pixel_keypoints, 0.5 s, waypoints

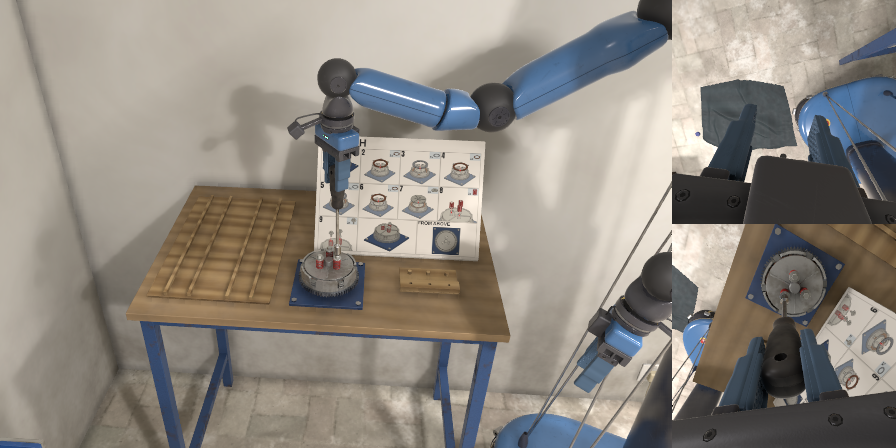R 1 -92 1257, -1 83 56, -54 -47 70, 31. L 430 255 1021, -35 79 51, 42 -35 83, 50. Base. Camera 920, 1 -83 -56

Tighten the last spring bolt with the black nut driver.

R503357498511435514492435482 B500500500
